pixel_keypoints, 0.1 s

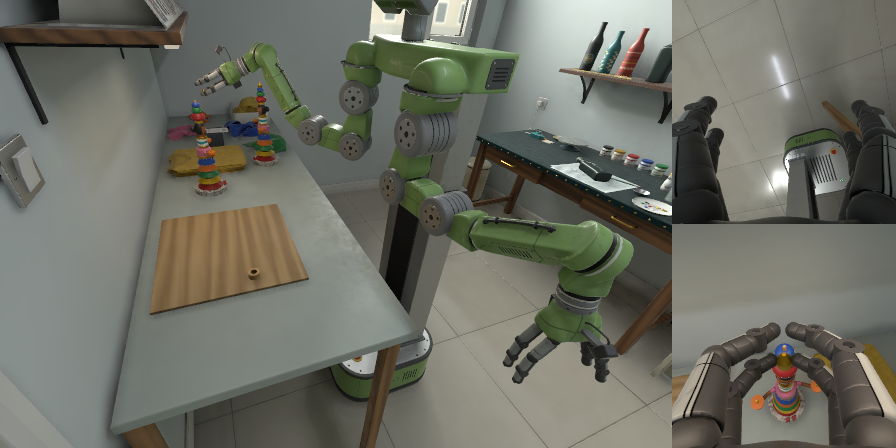R -485 -495 1151, -91 41 8, -18 -55 81, 4, tips 18 -10 145, 18 9 145, -18 15 146, -18 -15 147. L 409 271 598, 4 91 41, -100 3 3, 126, tips 18 74 147, 18 -74 147, -18 -74 147, -18 74 147. Base. Camera 664, 4 -83 -56

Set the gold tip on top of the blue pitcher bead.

R394273500t500500500i500501499m500494498r500506498 L731638500676714500754712500 B500500500
